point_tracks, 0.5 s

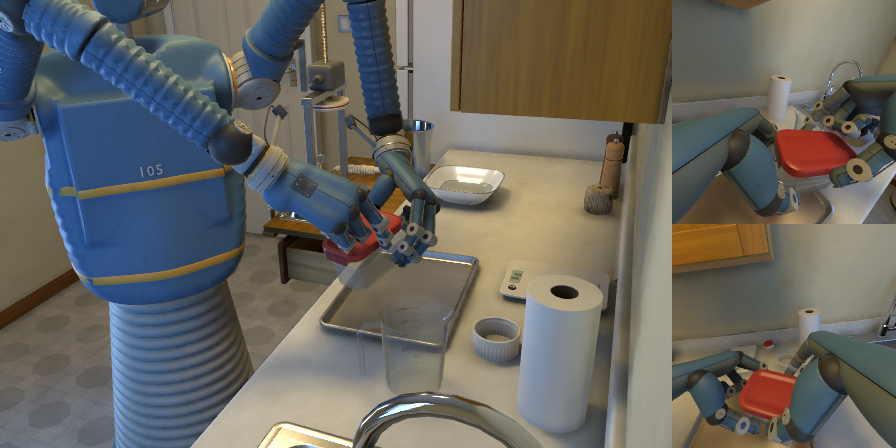R 48 17 1260, 41 53 74, 75 26 -60, 61, tips 27 16 198, 26 133 199, 11 72 102, -18 69 90. L 100 50 1334, -39 92 -10, -75 -25 61, 71, tips 27 -25 198, 40 -123 199, 12 -121 199, -19 -69 90. Camera 1653, -5 -91 -41
0: (334.2, 197.6, 1.171)
1: (343.5, 226.0, 1.285)
2: (375.4, 236.9, 1.236)
3: (0.027, 0.016, 0.198)
4: (0.026, 0.133, 0.199)
5: (0.011, 0.072, 0.102)
6: (-0.018, 0.069, 0.090)
10: (404.3, 194.6, 1.347)
11: (365.9, 241.0, 1.362)
12: (400.6, 252.9, 1.306)
13: (0.027, -0.025, 0.198)
14: (0.040, -0.123, 0.199)
15: (0.012, -0.121, 0.199)
16: (-0.019, -0.069, 0.090)

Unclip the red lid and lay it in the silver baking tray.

0: (328.9, 194.6, 1.156)
1: (341.5, 224.5, 1.266)
2: (367.7, 233.5, 1.226)
3: (0.027, 0.031, 0.197)
4: (0.028, 0.117, 0.199)
10: (404.3, 194.6, 1.346)
11: (368.5, 241.9, 1.358)
12: (397.7, 251.8, 1.311)
13: (0.028, -0.039, 0.196)
14: (0.040, -0.116, 0.199)
15: (0.011, -0.115, 0.198)
16: (-0.019, -0.068, 0.091)
